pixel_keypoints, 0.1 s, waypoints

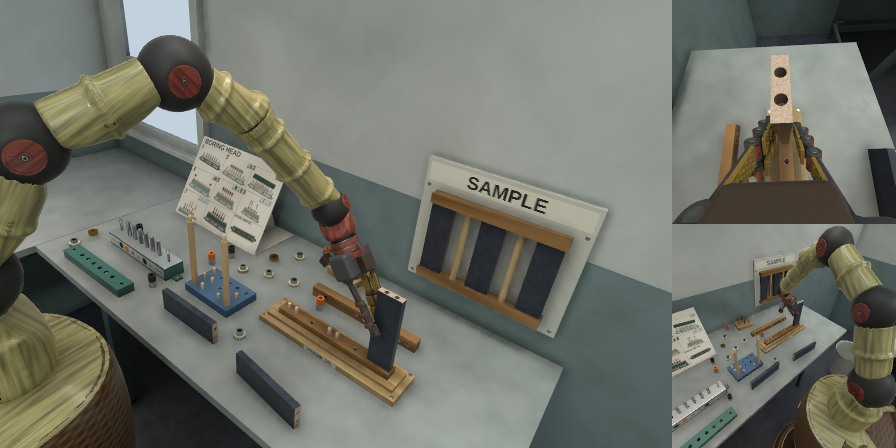R 93 220 989, 38 92 10, -62 33 -71, 28. Base. Camera 812, 9 -87 -48

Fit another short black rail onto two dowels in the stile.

R507553511534617513520634508 B500500500
